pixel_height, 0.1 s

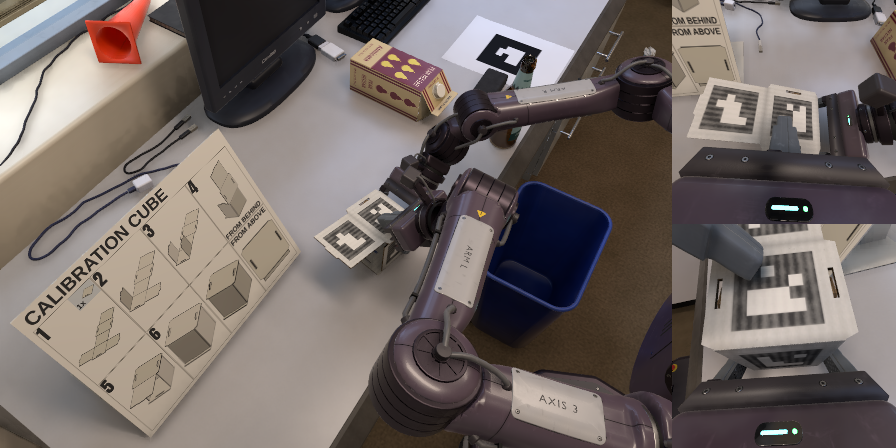R 95 909 605, -53 66 -53, -71 0 70, 93. L 83 807 564, -50 71 49, 70 0 71, 0. Camera 926, -1 82 57, 100 1 0

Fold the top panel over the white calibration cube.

R387232018500500500499 L385221115500500500501
